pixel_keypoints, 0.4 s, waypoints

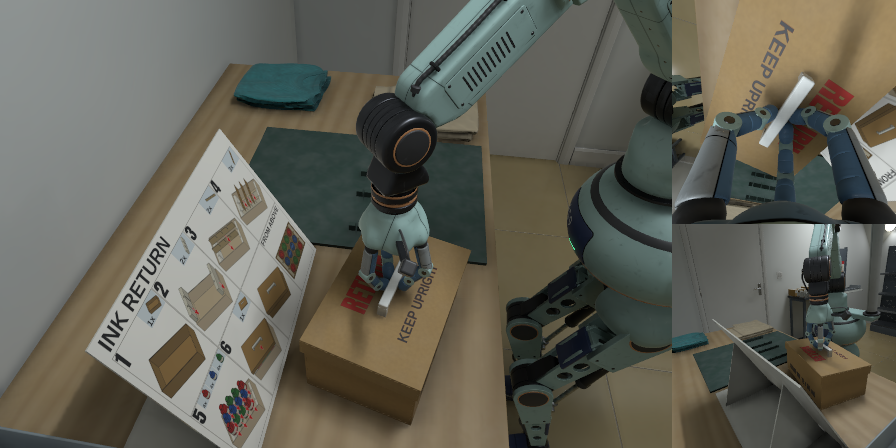R 84 82 767, 6 75 66, -91 -23 34, 13, tips 0 -16 147, 10 9 145, -10 9 144. Base. Camera 732, -1 -72 -69

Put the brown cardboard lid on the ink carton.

R551494511559587510548582505t500509496i496493497m505494497 B500500500
